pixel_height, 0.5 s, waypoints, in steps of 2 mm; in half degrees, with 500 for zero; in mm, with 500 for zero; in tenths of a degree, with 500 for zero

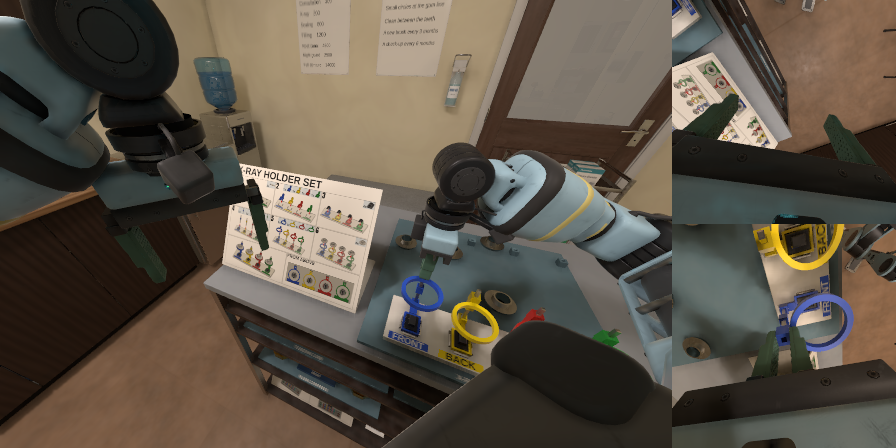R 183 341 313, -1 100 0, -40 0 -92, 15. L -154 196 206, 0 100 0, -89 0 -45, 110. Base. Camera 1357, 0 59 81, 100 0 0

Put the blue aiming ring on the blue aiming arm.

R424272502500500500493 B500500500
